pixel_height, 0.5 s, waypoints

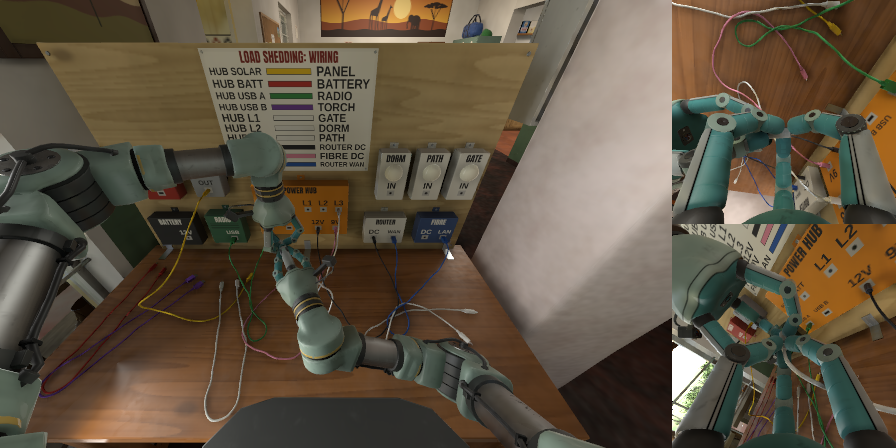R -127 385 409, -44 -9 90, 11 98 16, 3, tips 0 -10 147, 8 5 147, -8 5 147. L -144 388 434, -1 100 3, -76 -3 65, 10, tips 0 13 132, 10 -3 131, -13 -8 133. Base. Head 0 36. Camera 608, 0 59 81, 100 0 0

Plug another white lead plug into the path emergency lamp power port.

R284251224500500500505t500517490i479488485m521488485 L279245221500500500490t500495497i493500497m511506493 B500500500
